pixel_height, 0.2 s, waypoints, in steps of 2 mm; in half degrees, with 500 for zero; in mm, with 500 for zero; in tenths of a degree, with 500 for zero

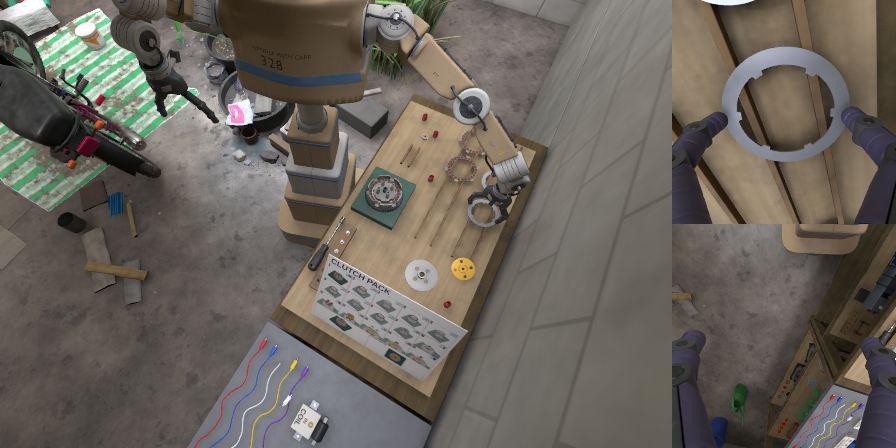R -425 687 612, 0 100 0, 98 0 -19, 126, tips 0 -74 146, 0 74 147. L 488 1082 495, 0 100 0, 72 0 -69, 95, tips 0 56 146, 0 -56 147. Base. Camera 1961, -4 92 39, 100 4 0

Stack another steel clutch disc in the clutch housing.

R188115637500500500500 L483210439500500500489t500494501i500505500 B500500500
